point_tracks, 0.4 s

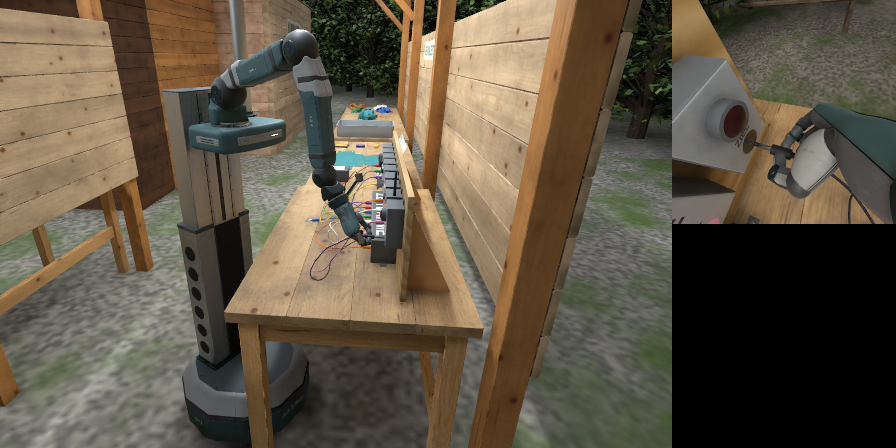R 105 46 1192, 67 55 50, -9 73 -67, 3, tips 19 34 107, 18 57 107, 6 45 63. Base. Camera 1509, 1 -92 -39
0: (343.6, 216.3, 1.132)
1: (369.7, 235.4, 1.200)
2: (369.4, 241.0, 1.185)
3: (0.019, 0.034, 0.107)
4: (0.018, 0.057, 0.107)
5: (0.006, 0.045, 0.063)
base: (0.000, 0.000, 0.000)

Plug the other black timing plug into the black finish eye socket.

0: (344.5, 214.9, 1.130)
1: (370.9, 234.3, 1.197)
2: (370.7, 239.3, 1.183)
3: (0.019, 0.039, 0.105)
4: (0.019, 0.052, 0.104)
